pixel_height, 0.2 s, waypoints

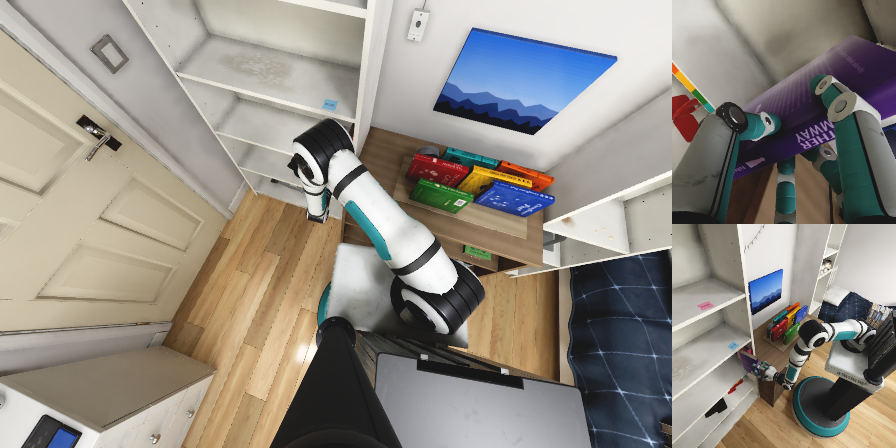R -8 810 579, 23 19 95, 97 -1 -23, 24, tips 0 -18 145, 51 -20 155, 10 18 146, -10 18 146, -47 -20 154. Base. Camera 904, 0 93 36, 100 0 0

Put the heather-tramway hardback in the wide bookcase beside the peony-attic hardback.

R335160085505509498485t500525483i502508500m490477486r510476485l504511499 B500500500
